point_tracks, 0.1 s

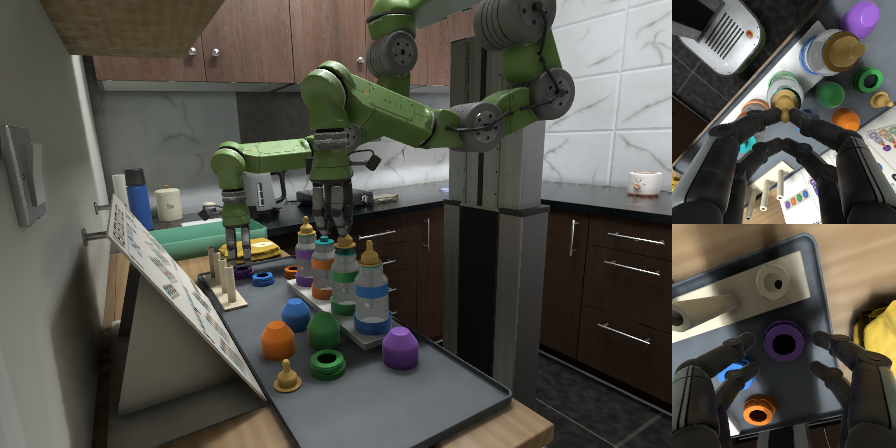R -248 89 1024, 5 97 22, -21 -21 96, 57, tips 18 -37 147, 18 36 146, -18 36 146, -18 -36 147. L -2 9 744, 5 97 22, -29 23 -93, 3, tips 18 10 146, 18 -9 146, -18 -7 146, -18 4 146. Base. Camera 354, -5 -97 -22
0: (234.9, 212.1, 0.998)
1: (239.6, 261.5, 0.988)
2: (240.3, 253.0, 1.061)
3: (0.018, -0.037, 0.147)
4: (0.018, 0.036, 0.146)
5: (-0.018, 0.036, 0.146)
6: (-0.018, -0.036, 0.147)
10: (330.7, 163.9, 0.717)
11: (332.1, 229.1, 0.733)
12: (335.7, 226.2, 0.755)
13: (0.018, 0.010, 0.146)
14: (0.018, -0.009, 0.146)
15: (-0.018, -0.007, 0.146)
16: (-0.018, 0.004, 0.146)
base: (0.000, 0.000, 0.000)

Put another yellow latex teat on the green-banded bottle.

0: (234.8, 212.1, 0.998)
1: (239.6, 261.5, 0.988)
2: (240.3, 253.0, 1.061)
6: (-0.018, -0.036, 0.146)
10: (330.8, 167.5, 0.719)
11: (332.4, 232.2, 0.736)
12: (335.5, 229.6, 0.755)
13: (0.018, 0.002, 0.141)
14: (0.018, 0.005, 0.139)
15: (-0.018, 0.007, 0.139)
16: (-0.018, -0.010, 0.138)
